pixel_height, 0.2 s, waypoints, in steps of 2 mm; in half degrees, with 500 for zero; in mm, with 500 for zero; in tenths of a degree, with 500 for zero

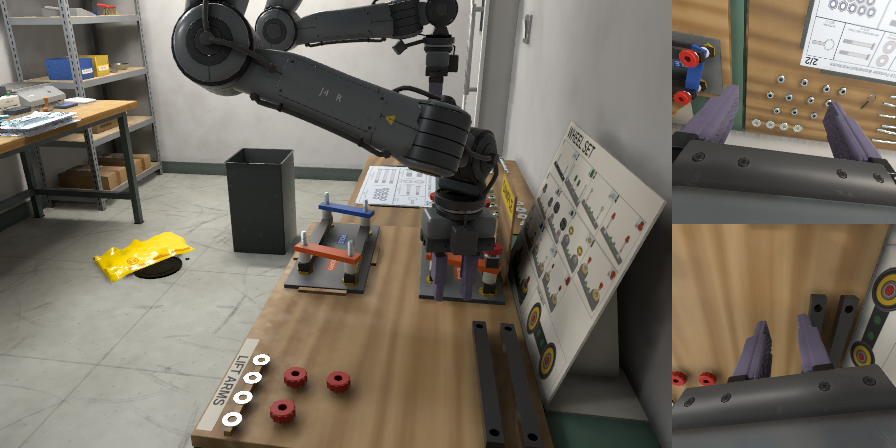R 168 391 688, 0 100 0, 100 0 4, 31. L 227 217 1239, 0 100 0, 19 0 98, 94. Base. Camera 1267, 0 38 92, 100 1 0

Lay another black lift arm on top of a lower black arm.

R472300435499516500500 L434105525 B500500500
